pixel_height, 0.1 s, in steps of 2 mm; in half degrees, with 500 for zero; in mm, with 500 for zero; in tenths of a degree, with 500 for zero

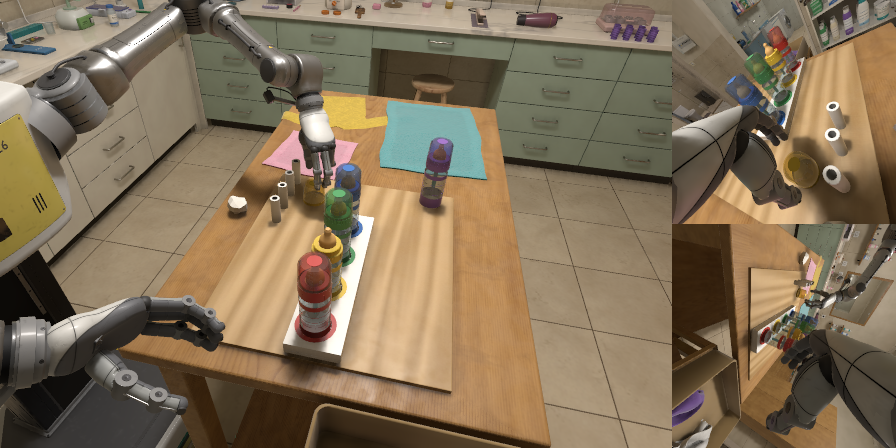R -157 445 263, 89 42 -19, 13 16 98, 78, tips 11 4 134, 24 98 135, 6 98 135, -12 99 132. L -40 552 846, 0 100 0, -40 0 91, 74, tips 11 -6 134, 26 -96 136, 7 -96 135, -11 -44 71. Base. Camera 1499, 1 64 77, 100 -2 0

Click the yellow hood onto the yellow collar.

R191369527500500500499t500500500i500500500m500500501r500500500 L313172474500500500498t500498500i500501500m500501501r500500500 B500500500
